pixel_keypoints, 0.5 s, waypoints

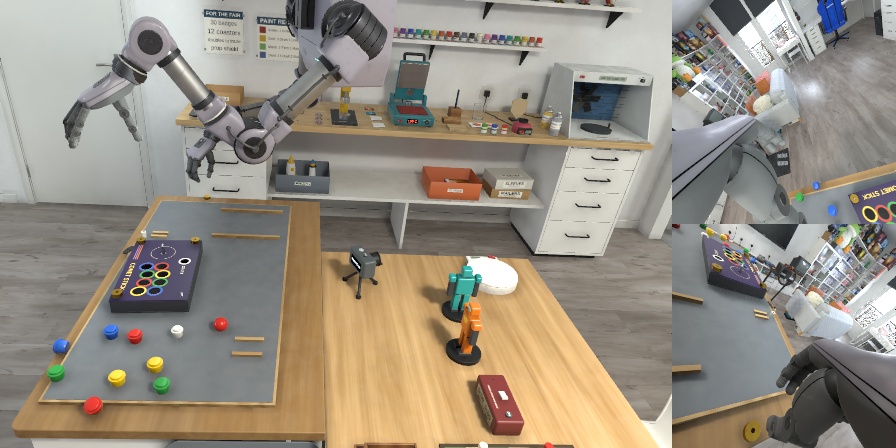R -486 -173 1776, -7 87 48, -67 32 -67, 35, tips 14 22 124, 23 72 125, 5 71 125, -11 40 66, -27 38 59. L -471 -178 999, -7 87 48, 95 -10 31, 96, tips 15 12 123, 26 -105 124, 5 -106 125, -16 -106 122, -40 -102 103. Base. Camera 1723, 7 -87 -48

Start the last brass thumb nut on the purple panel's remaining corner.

R367395522376437523361444520t500500500i500500500m500500500r500500500l500500500 L262281500 B500500500
